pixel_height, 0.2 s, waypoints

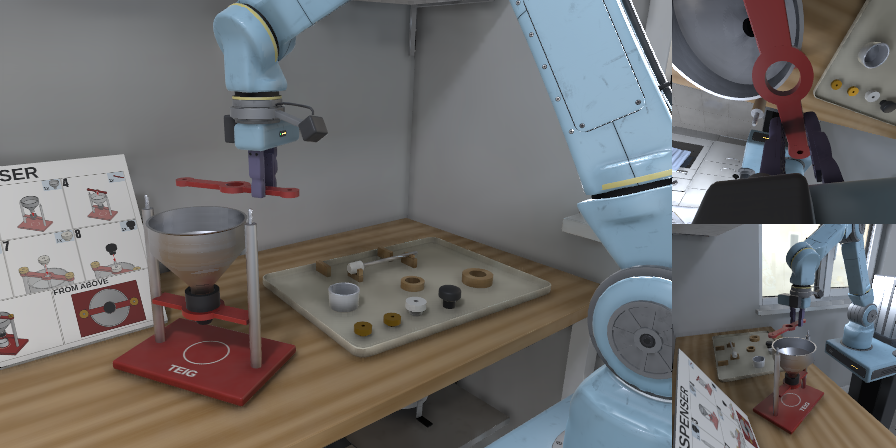R -99 174 716, 0 100 -1, 40 1 92, 19. Base. Camera 441, 0 30 95, 100 -1 0

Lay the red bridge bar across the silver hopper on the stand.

R244189266501500500481 B500500500
